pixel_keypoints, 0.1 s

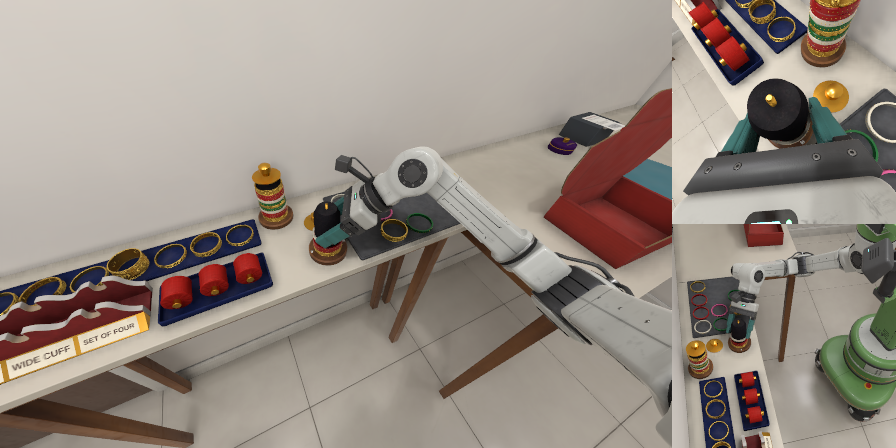R -21 8 545, -70 44 56, 10 -71 69, 67. Base. Camera 1372, 0 -70 -72

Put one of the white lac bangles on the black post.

R531471519487536510492487522 B500500500
